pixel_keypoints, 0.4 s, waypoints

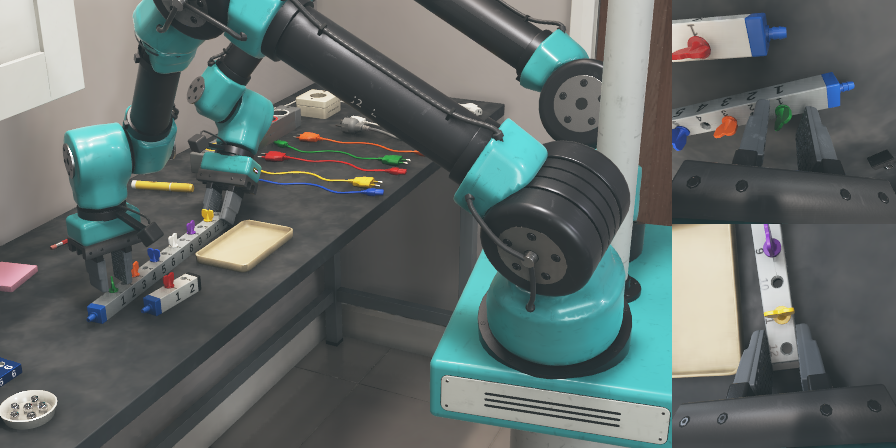R -203 -17 1777, -23 95 -22, -92 -13 37, 25. L -332 77 1507, 2 92 40, -75 28 -60, 28. Camera 714, -3 -92 -40

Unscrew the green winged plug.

R400389500388487503378485498 L266464501268580505284572496
